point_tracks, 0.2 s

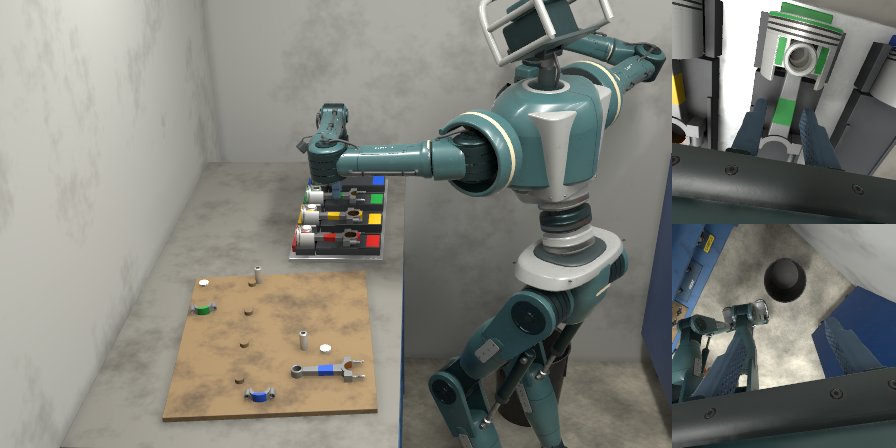R 542 -331 2302, 4 87 49, 71 -37 60, 80. L 3 -89 2168, 4 87 48, 9 -49 87, 35. Base. Camera 1025, -4 -88 -48
0: (532.9, 62.4, 2.244)
1: (519.4, 109.3, 2.272)
2: (539.8, 99.1, 2.332)
10: (334.4, 147.2, 2.110)
11: (337.1, 184.6, 2.192)
12: (335.3, 194.0, 2.145)
base: (0.000, 0.000, 0.000)

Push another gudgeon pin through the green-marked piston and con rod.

0: (533.0, 62.4, 2.244)
1: (519.5, 109.3, 2.272)
2: (539.9, 99.0, 2.332)
10: (332.8, 137.7, 2.076)
11: (335.3, 176.1, 2.158)
12: (334.0, 185.4, 2.111)
